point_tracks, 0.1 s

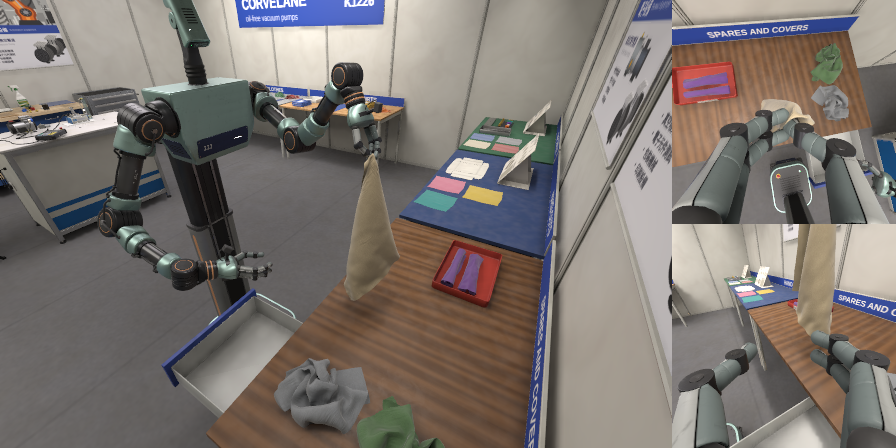R -240 124 990, 86 -10 51, 49 47 -74, 59, tips 0 -39 146, 12 37 147, -12 38 146. L 105 -203 891, 31 94 14, -71 33 -62, 0, tips 0 8 145, 12 -3 146, -12 -1 144. Base. Camera 1716, -2 -84 -55
0: (224.6, 266.8, 0.929)
1: (258.8, 253.9, 1.019)
2: (266.3, 267.3, 0.961)
3: (0.000, -0.039, 0.146)
4: (0.012, 0.037, 0.147)
5: (-0.012, 0.038, 0.146)
10: (358.2, 114.6, 0.874)
11: (368.1, 155.3, 0.885)
12: (372.4, 154.0, 0.897)
13: (0.000, 0.008, 0.145)
14: (0.012, -0.003, 0.146)
15: (-0.012, -0.001, 0.144)
base: (0.000, 0.000, 0.000)

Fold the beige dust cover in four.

0: (224.6, 266.7, 0.929)
1: (258.8, 253.9, 1.019)
2: (266.3, 267.3, 0.961)
4: (0.012, 0.038, 0.147)
10: (358.2, 114.6, 0.874)
11: (368.0, 155.2, 0.885)
12: (372.3, 154.0, 0.897)
13: (0.000, -0.018, 0.129)
14: (0.012, 0.017, 0.135)
15: (-0.012, 0.015, 0.136)
